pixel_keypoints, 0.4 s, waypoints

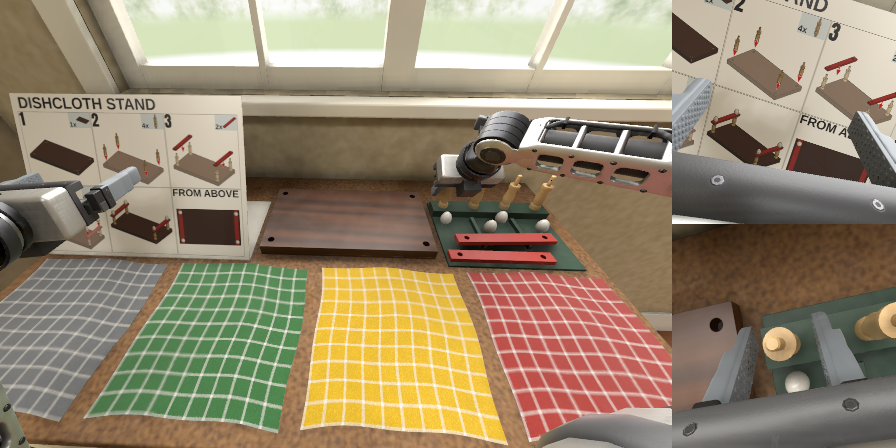R 252 -76 594, 2 25 97, 100 3 -3, 44. L -337 -59 349, -13 -50 86, 99 -9 10, 110. Base. Head -18 42. Camera 407, 0 -74 -67

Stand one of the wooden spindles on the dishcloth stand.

R632418519593451516622452516 B500500500
